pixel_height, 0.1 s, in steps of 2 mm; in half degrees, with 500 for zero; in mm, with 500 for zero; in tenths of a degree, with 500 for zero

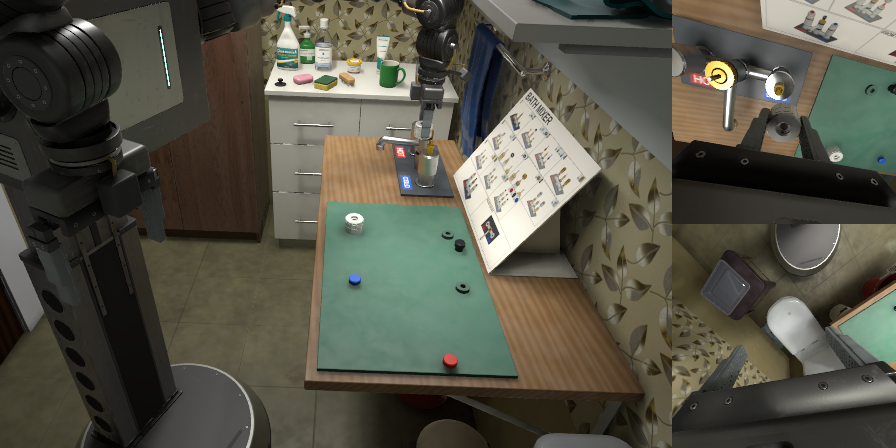R -229 350 417, 0 100 0, 44 0 90, 110. L 239 505 1139, 0 100 -1, -2 -1 -100, 41. Base. Camera 1561, 2 58 82, 100 -4 0

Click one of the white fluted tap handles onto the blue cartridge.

R115259605 L425125528501500500491 B500500500
